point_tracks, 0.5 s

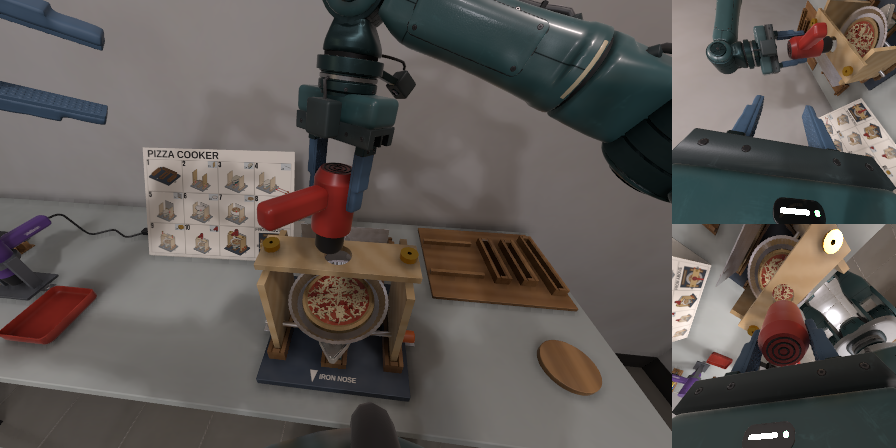R -2 -42 347, -11 85 51, 74 42 -53, 57. L -208 -124 218, 80 3 61, -47 66 58, 55. Base. Camera 1297, 0 -79 -61
0: (345.8, 91.1, 0.286)
1: (313.4, 181.5, 0.368)
2: (356.2, 202.0, 0.327)
10: (-210.9, -6.0, 0.145)
11: (89.1, 115.3, 0.240)
12: (81.1, 25.5, 0.196)
base: (0.000, 0.000, 0.000)

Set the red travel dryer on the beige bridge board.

0: (339.2, 102.0, 0.282)
1: (313.0, 194.5, 0.359)
2: (361.8, 200.0, 0.349)
10: (-210.8, -6.2, 0.145)
11: (89.3, 115.1, 0.240)
12: (81.3, 25.2, 0.196)
